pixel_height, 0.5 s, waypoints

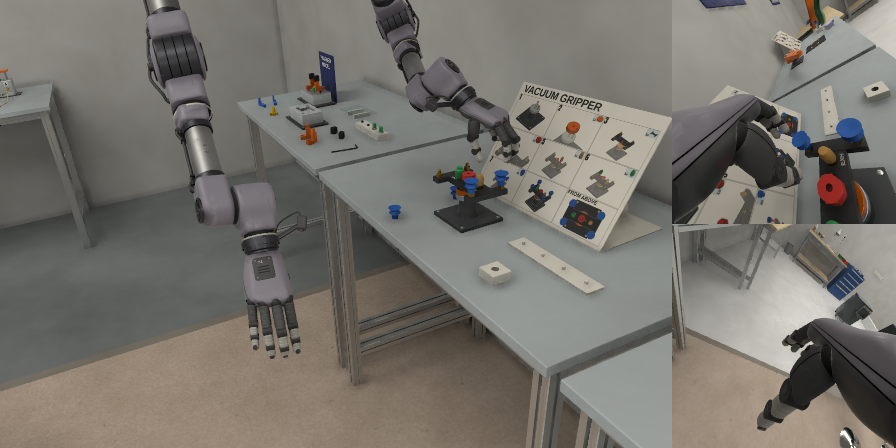R -140 597 782, 0 100 0, 23 0 -97, 96, tips 15 -12 123, 26 105 124, 5 106 125, -16 106 122, -40 102 103. L 324 477 1209, 18 98 -13, -71 22 66, 55, tips 15 -12 124, 24 -82 125, 5 -82 125, -11 -40 66, -27 -38 59. Base. Camera 640, -4 46 89, 100 8 0

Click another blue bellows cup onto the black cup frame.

R284326043t500500500 L470147159476425493501t500500500i500500500r500500500l500500499
